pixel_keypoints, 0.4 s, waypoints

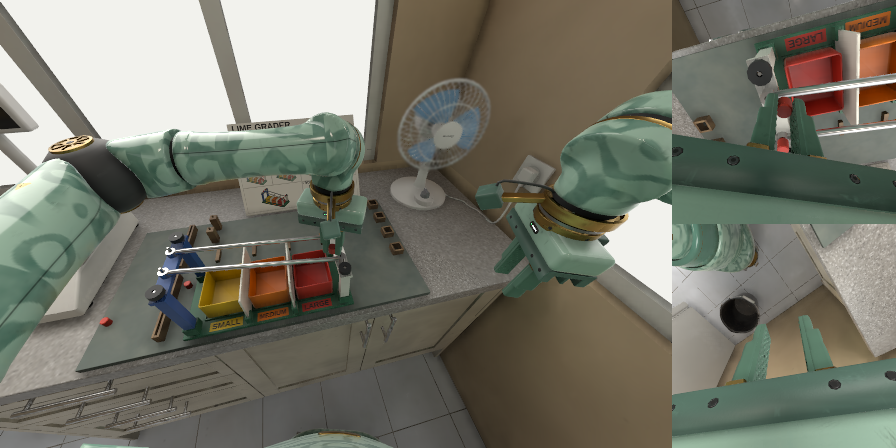R 267 83 346, 0 71 70, 19 -69 70, 31. L -7 46 452, -1 72 69, -97 -17 17, 15. Base. Camera 534, 0 -72 -70

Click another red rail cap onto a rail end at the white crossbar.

R725495499677601500665559500 L505460514499528512509531515 B500500500
